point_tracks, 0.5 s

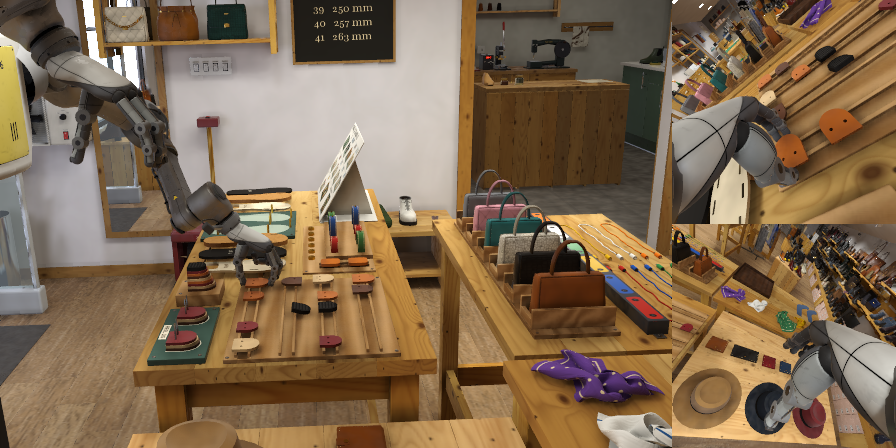R -307 -97 976, 2 96 29, 98 4 -22, 104, tips 9 -10 133, 25 112 135, 7 113 135, -11 113 131. L -196 140 1731, 2 96 29, -100 4 -5, 52, tips 13 -15 134, 26 -83 135, 6 -83 136, -11 -44 71. Base. Camera 1521, -3 -96 -29
0: (107.2, 67.0, 0.941)
1: (78.1, 153.1, 0.990)
2: (157.6, 155.0, 0.963)
3: (0.009, -0.010, 0.133)
4: (0.025, 0.112, 0.135)
5: (0.007, 0.113, 0.135)
6: (-0.011, 0.113, 0.131)
10: (254.0, 233.2, 1.696)
11: (242.3, 279.4, 1.730)
12: (271.2, 278.2, 1.733)
13: (0.013, -0.015, 0.134)
14: (0.026, -0.083, 0.135)
15: (0.006, -0.083, 0.136)
16: (-0.011, -0.044, 0.071)
base: (0.000, 0.000, 0.000)

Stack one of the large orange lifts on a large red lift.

0: (107.0, 67.0, 0.941)
1: (77.9, 153.0, 0.990)
2: (157.5, 155.0, 0.963)
10: (252.9, 218.0, 1.683)
11: (244.5, 264.8, 1.717)
12: (266.9, 263.8, 1.720)
13: (0.014, -0.026, 0.133)
14: (0.025, -0.077, 0.135)
15: (0.006, -0.078, 0.135)
16: (-0.011, -0.043, 0.068)
